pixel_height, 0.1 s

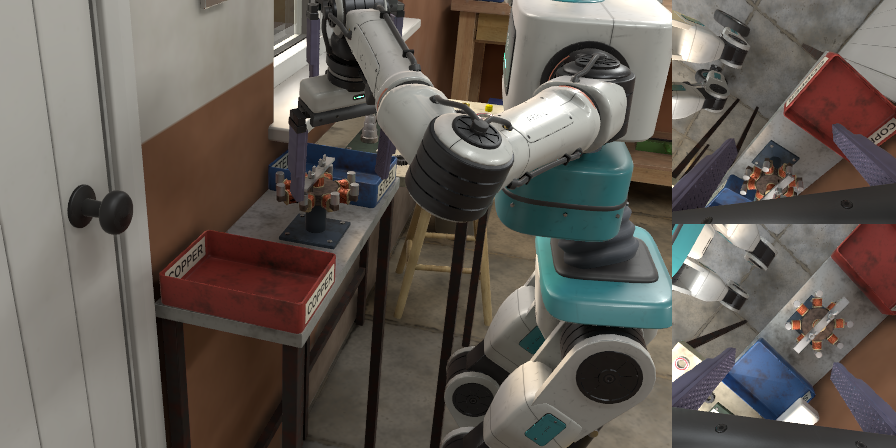R 42 354 1275, 0 100 0, -95 0 -30, 128. L 22 426 1008, -4 97 25, -88 8 -46, 128. Base. Camera 619, 2 44 90, 100 -4 0

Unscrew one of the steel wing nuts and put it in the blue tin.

R343088252500544500500 L340178192 B500500500
